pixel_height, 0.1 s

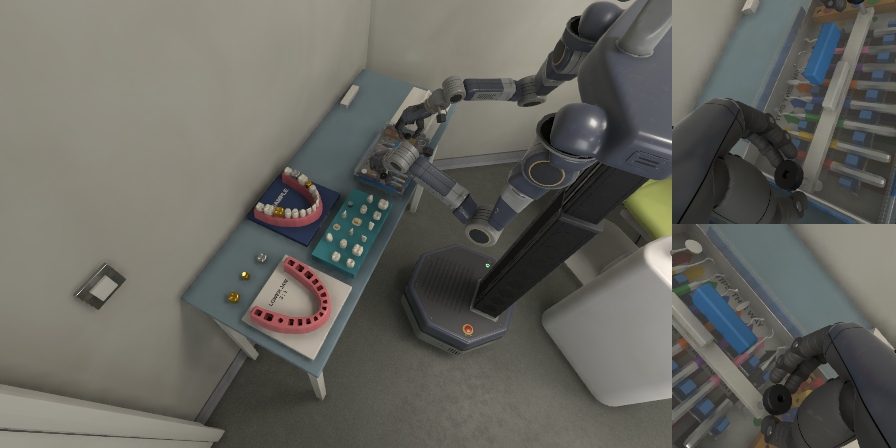R 276 952 1009, 0 100 1, -98 0 19, 28, tips 14 25 124, 25 68 125, 6 67 124, -9 42 57, -22 40 52. L 171 951 810, 1 100 -1, 32 -1 -95, 29, tips 15 -25 124, 24 -69 125, 6 -69 125, -9 -41 57, -22 -41 51. Base. Camera 1025, 0 84 54, 100 0 0

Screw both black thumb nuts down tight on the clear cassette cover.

R407134073499453501501t500500500i499501500m500502501r499498506l501498503 L383174074500453501501t500501500i500500501m500500500r500500506l500502505 B500500500
